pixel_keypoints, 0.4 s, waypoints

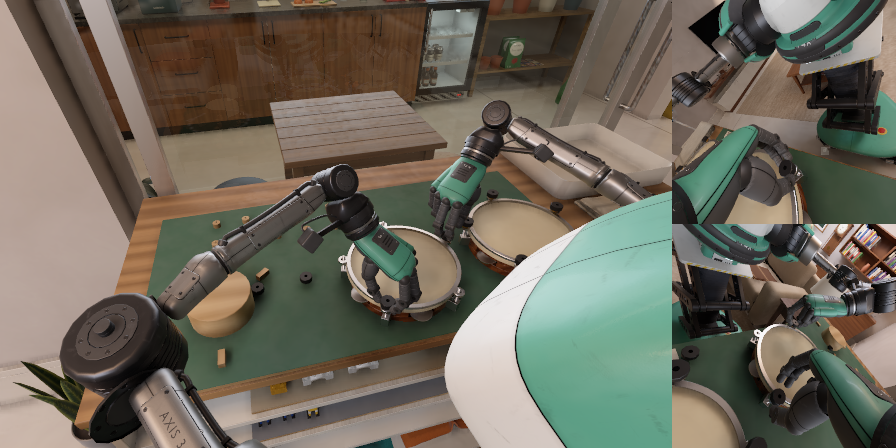R 237 8 724, 1 78 63, -73 43 -53, 32, tips 15 23 124, 24 70 125, 7 70 125, -10 40 66, -21 40 59. L 86 130 608, 2 78 63, -88 -29 39, 16, tips 15 -33 123, 24 -64 125, 6 -65 124, -10 -43 56, -22 -41 52. Base. Camera 569, -1 -77 -64

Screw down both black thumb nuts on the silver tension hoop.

R626435510620502507607517513t500506500i500496501m500495501r500500499l500499501 L555536498543609494555616503t500491497i499504499m500506498r500500500l500500501 B500500500
